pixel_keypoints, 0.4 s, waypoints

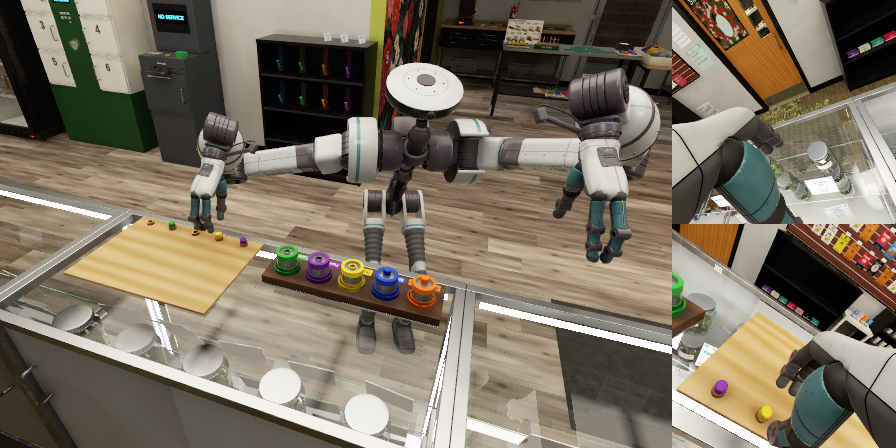R -344 -11 1125, -3 86 51, -33 48 -81, 46, tips 21 25 154, 34 91 155, 9 91 154. L 460 12 762, -2 84 54, -1 -54 84, 119, tips 21 14 152, 30 -130 154, 6 -130 154. Base. Camera 678, 2 -84 -54

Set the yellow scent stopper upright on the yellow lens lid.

R376448511386498504376511515t500508500i500491500m500493500 L763423499 B500500500
